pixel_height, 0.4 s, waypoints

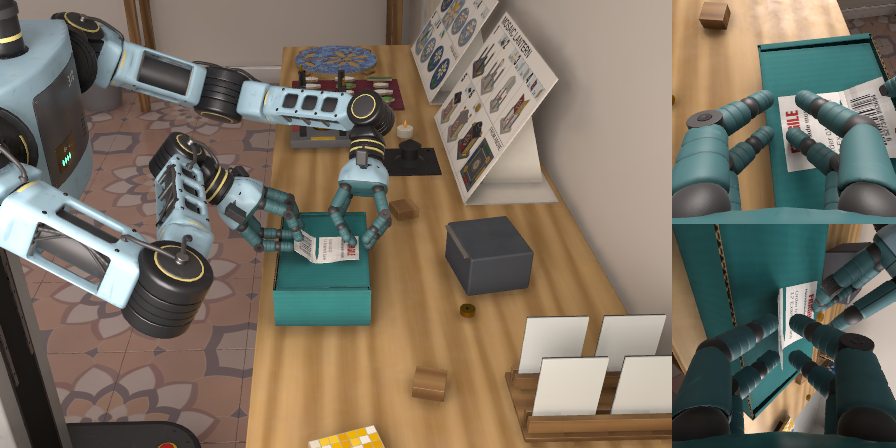R -77 666 1029, 78 63 2, 63 -78 1, 8, tips 19 -12 131, 19 12 131, -19 12 131, -19 -12 131. L 31 670 1024, -12 67 -74, -99 -1 15, 17, tips 18 17 131, 19 -16 131, -19 -17 131, -19 10 129. Base. Camera 766, 0 53 85, 100 1 0

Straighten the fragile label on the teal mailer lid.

R287233100500500500501t500500500i500500500m500500500r500500500 L359239091501500500501t500500500i500500500m500500500r500500501 B500500500
